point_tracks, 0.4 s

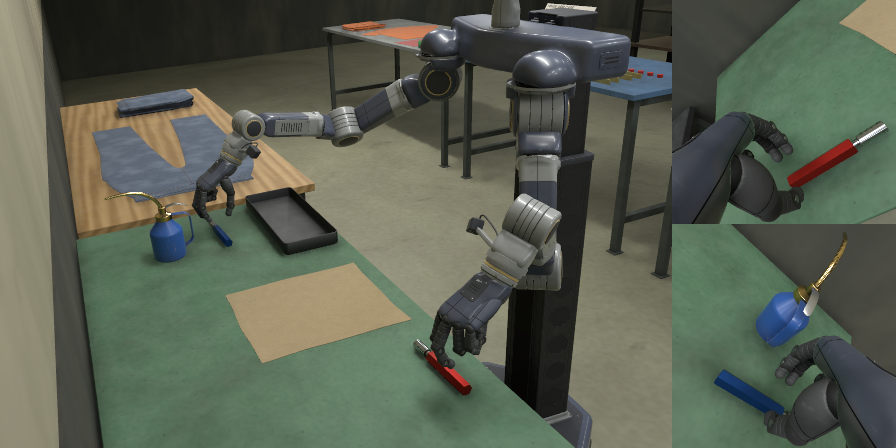R -300 -26 1608, 6 91 41, -89 24 -39, 38, tips 15 20 124, 24 73 125, 6 73 126, -10 40 67, -21 39 60. L 200 205 1012, 6 91 41, 90 -23 36, 38, tips 15 -20 124, 24 -73 125, 6 -73 125, -10 -40 66, -22 -39 60. Base. Camera 676, -6 -91 -41
0: (210.1, 168.0, 1.559)
1: (227.8, 210.1, 1.619)
2: (205.8, 215.3, 1.596)
3: (0.015, 0.020, 0.124)
4: (0.024, 0.073, 0.125)
5: (0.006, 0.073, 0.126)
6: (-0.010, 0.040, 0.067)
7: (-0.021, 0.039, 0.060)
10: (461.1, 286.1, 0.963)
11: (474.8, 346.1, 1.022)
12: (444.7, 356.9, 1.001)
13: (0.015, -0.020, 0.124)
14: (0.024, -0.073, 0.125)
15: (0.006, -0.073, 0.125)
16: (-0.010, -0.040, 0.066)
17: (-0.022, -0.039, 0.060)
base: (0.000, 0.000, 0.000)

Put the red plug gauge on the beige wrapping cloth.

0: (210.2, 168.0, 1.559)
1: (227.9, 210.1, 1.620)
2: (205.8, 215.3, 1.597)
5: (0.006, 0.073, 0.125)
7: (-0.020, 0.039, 0.060)
10: (442.4, 274.6, 0.998)
11: (456.5, 333.2, 1.058)
12: (427.4, 343.3, 1.037)
13: (0.015, -0.021, 0.124)
17: (-0.020, -0.039, 0.060)
